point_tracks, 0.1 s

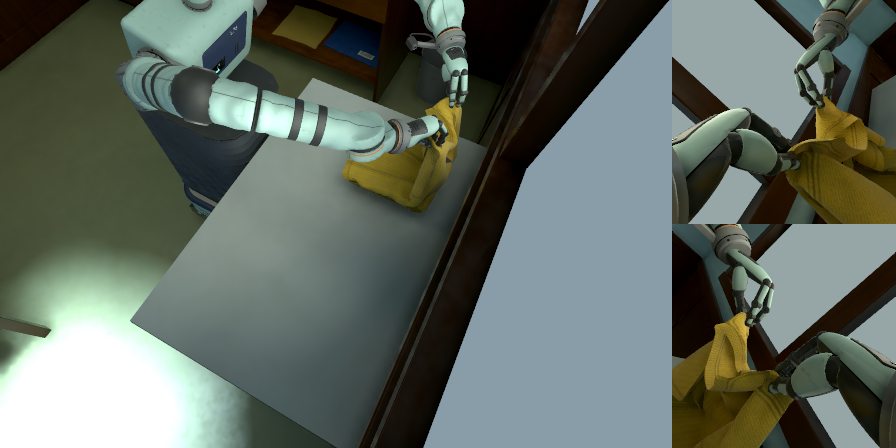R 207 -177 800, 47 21 86, 82 -48 -33, 0, tips 12 32 105, 18 44 106, 3 45 107. L 267 -278 847, 11 86 49, -17 -47 87, 0, tips 13 -32 106, 19 -44 106, 3 -43 107. Base. Camera 912, 1 -42 -91
0: (416.0, 114.4, 0.697)
1: (427.5, 142.9, 0.804)
2: (435.9, 137.8, 0.797)
3: (0.012, 0.032, 0.105)
4: (0.018, 0.044, 0.106)
5: (0.003, 0.045, 0.107)
10: (455.0, 42.7, 0.788)
11: (450.4, 100.1, 0.856)
12: (454.3, 101.7, 0.839)
13: (0.013, -0.032, 0.106)
14: (0.019, -0.044, 0.106)
15: (0.003, -0.043, 0.107)
base: (0.000, 0.000, 0.000)

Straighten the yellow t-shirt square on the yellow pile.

0: (411.0, 111.6, 0.705)
1: (422.8, 139.9, 0.811)
2: (431.0, 134.7, 0.805)
3: (0.020, 0.077, 0.074)
4: (0.014, 0.013, 0.086)
5: (0.005, 0.027, 0.096)
10: (448.6, 43.8, 0.792)
11: (444.0, 100.8, 0.860)
12: (447.8, 102.6, 0.842)
13: (0.020, -0.076, 0.074)
14: (0.013, -0.011, 0.085)
15: (0.005, -0.025, 0.095)
